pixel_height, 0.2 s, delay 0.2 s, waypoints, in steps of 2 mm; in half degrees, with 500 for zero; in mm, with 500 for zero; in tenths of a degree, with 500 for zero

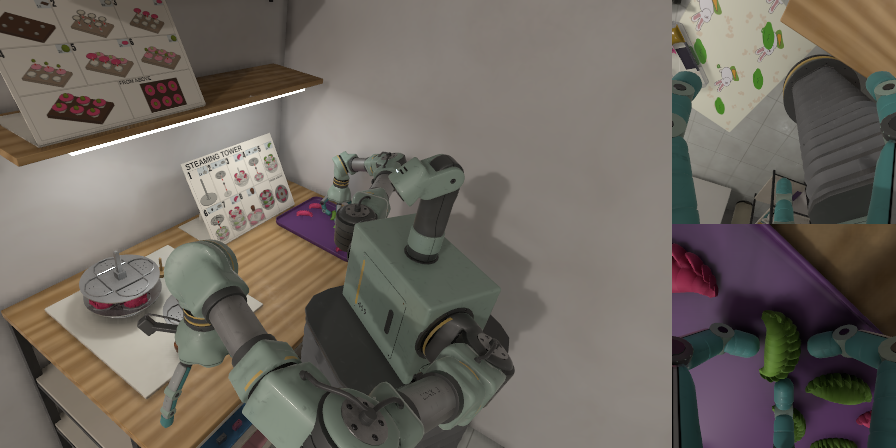R 113 897 1414, 0 100 0, 89 0 -45, 44, tips 0 -31 132, 26 15 132, -26 15 132. L -129 616 432, 0 100 0, -44 0 90, 142, tips 0 82 147, 71 -41 147, -71 -41 147. Base. Camera 1721, 7 55 83, 99 -13 0

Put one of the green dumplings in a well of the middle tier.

R335217412500499500483t500508500i491495500m508495500 L209381553
